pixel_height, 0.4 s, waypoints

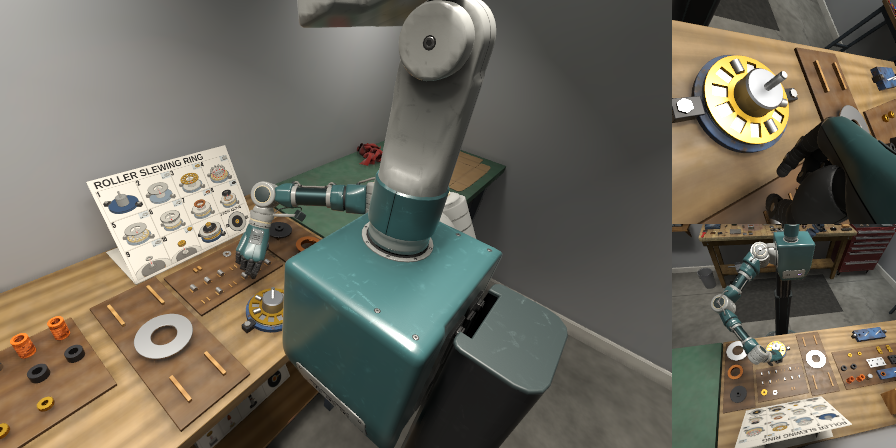R -155 699 738, -15 98 11, -6 10 -99, 9, tips 14 30 124, 15 64 125, 7 44 74, -10 40 66, -22 39 60. Base. Camera 757, 6 57 82, 99 -11 0

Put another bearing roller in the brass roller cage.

R255253053503545528499t500500500i500500500m500500500r500500500l500500500 B500500500
